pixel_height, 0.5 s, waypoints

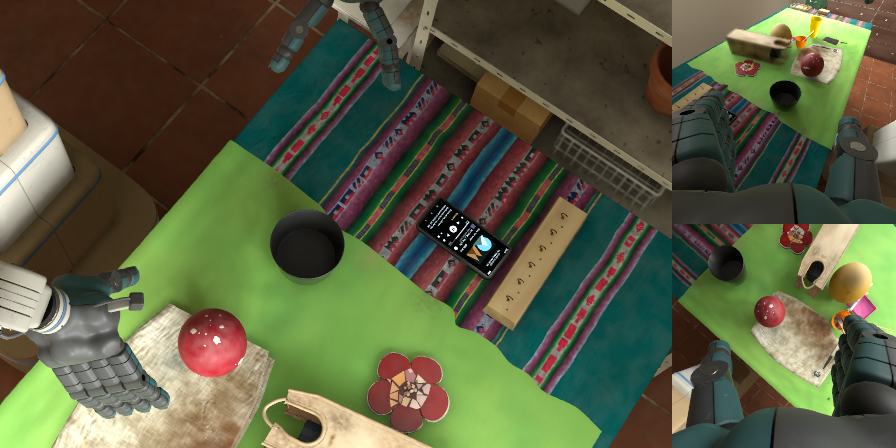R -213 1478 383, 42 91 4, 10 0 -100, 156, tips 0 -96 181, 43 93 184, 14 93 184, -14 93 184, -43 93 184. L 89 1542 867, -12 53 -84, -99 -5 10, 156, tips 0 97 180, 43 -93 183, 14 -93 183, -14 -93 183, -43 -93 183. Camera 1802, 5 93 36, 100 -6 0

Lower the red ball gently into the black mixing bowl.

R131345282500500500500 L335078217500500500500
